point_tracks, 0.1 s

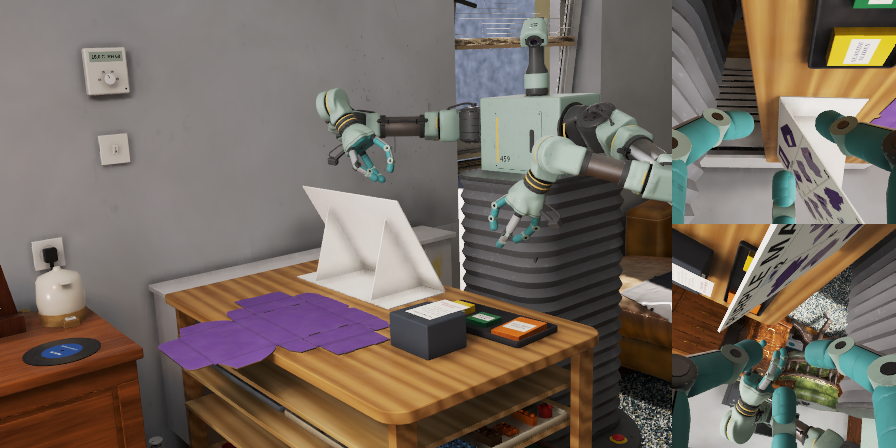R 116 -128 1852, 52 80 -29, 75 -27 60, 34, tips 0 -25 147, 22 13 146, -22 13 146. L 393 26 1678, -30 73 61, -41 48 -78, 50, tips 0 33 147, 28 -16 147, -29 -17 146. Base. Camera 1312, -6 -98 -20
0: (355.4, 137.2, 1.886)
1: (372.7, 175.5, 1.835)
2: (387.8, 170.6, 1.868)
3: (0.000, -0.025, 0.147)
4: (0.022, 0.013, 0.146)
5: (-0.022, 0.013, 0.146)
10: (527.9, 195.1, 1.604)
11: (500.3, 241.4, 1.651)
12: (507.3, 226.8, 1.705)
13: (0.000, 0.033, 0.147)
14: (0.028, -0.016, 0.147)
15: (-0.029, -0.017, 0.146)
base: (0.000, 0.000, 0.000)

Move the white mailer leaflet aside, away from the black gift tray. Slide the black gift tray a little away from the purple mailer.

0: (355.3, 137.2, 1.886)
1: (372.5, 175.6, 1.835)
2: (387.7, 170.6, 1.868)
10: (527.8, 195.1, 1.604)
11: (500.2, 241.5, 1.650)
12: (507.2, 226.8, 1.705)
15: (-0.028, -0.017, 0.147)
base: (0.008, -0.046, 0.004)
